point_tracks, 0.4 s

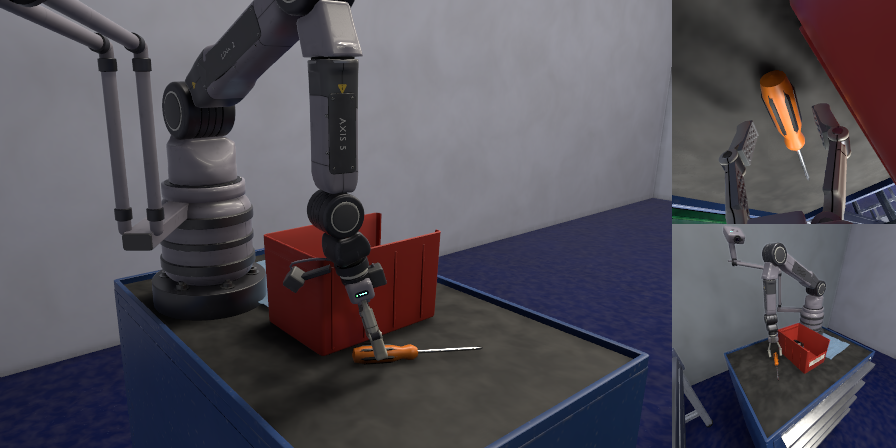R 55 162 800, 28 89 36, -15 -33 93, 48. Camera 404, -1 -97 -26
0: (350.8, 264.4, 0.756)
1: (379.1, 350.3, 0.768)
2: (368.8, 325.5, 0.831)

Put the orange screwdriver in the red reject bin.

0: (353.8, 274.2, 0.762)
1: (380.6, 356.5, 0.780)
2: (372.8, 336.7, 0.830)
